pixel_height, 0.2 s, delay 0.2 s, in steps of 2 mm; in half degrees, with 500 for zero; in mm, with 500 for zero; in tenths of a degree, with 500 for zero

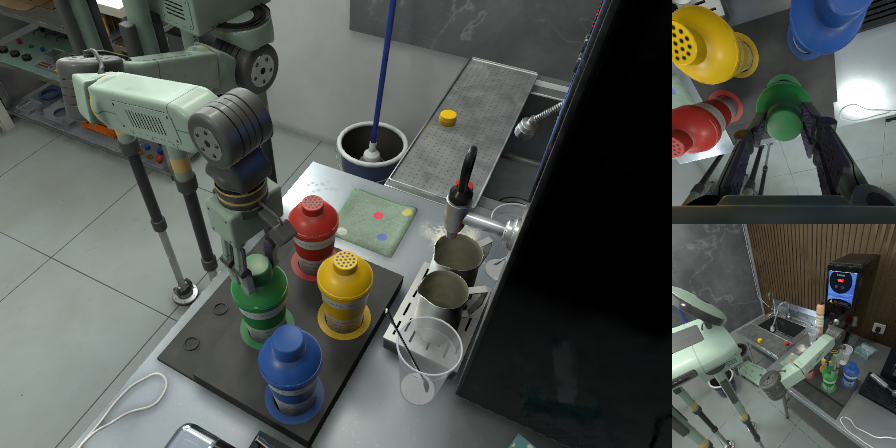R -116 579 454, 0 100 0, -68 0 -73, 43. Base. Camera 1578, 0 73 68, 100 0 0

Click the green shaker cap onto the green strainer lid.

R255262503500500500490 B500500500
